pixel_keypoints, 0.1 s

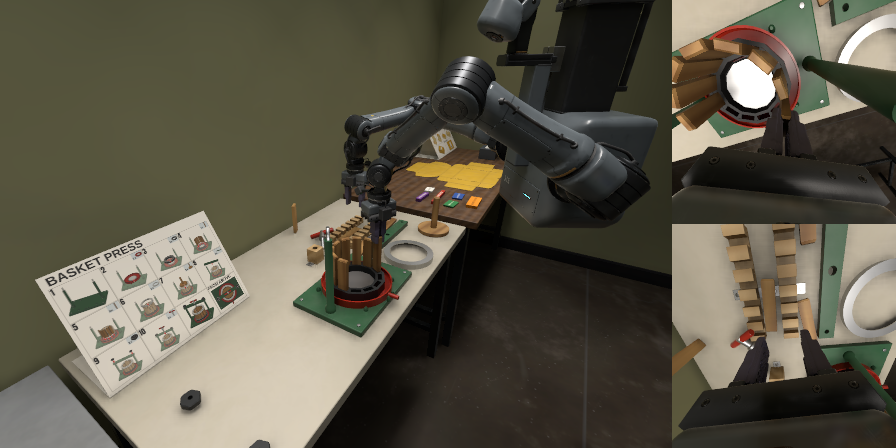R 74 -85 1305, 1 90 43, 87 20 -44, 46. L 129 43 1033, 2 90 44, 90 -21 38, 11. Base. Camera 664, -2 -90 -44

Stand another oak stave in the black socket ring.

R518422500510464500525468500 L542472506543524504537526508 B500500500
